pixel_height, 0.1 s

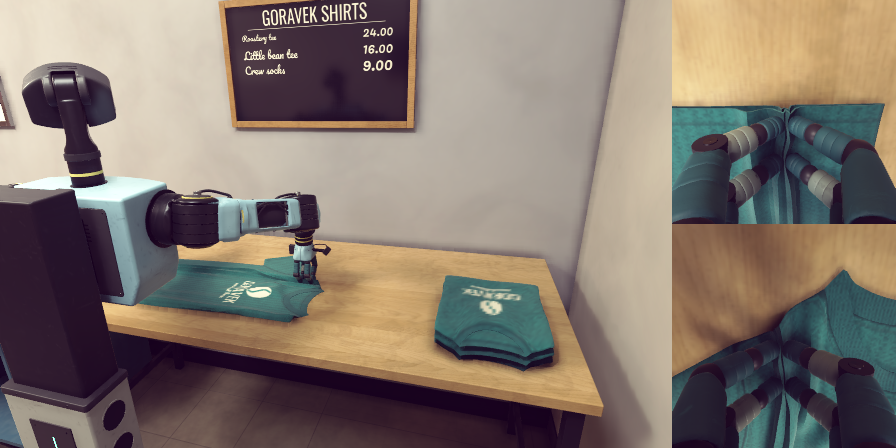R -121 653 1278, 0 100 0, -27 0 -96, 1, tips 18 -11 129, 19 6 128, -19 8 129, -19 -9 129. L -688 653 1435, 0 100 0, 28 0 96, 1, tips 19 10 129, 19 -7 127, -19 -7 128, -19 9 129. Base. Camera 668, -1 34 94, 100 3 0

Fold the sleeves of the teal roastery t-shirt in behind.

R304277028500500499499t500522487i500469477m500467476r500534476 L156262026500500500499t500477486i500530478m500531477r500466476 B500500500
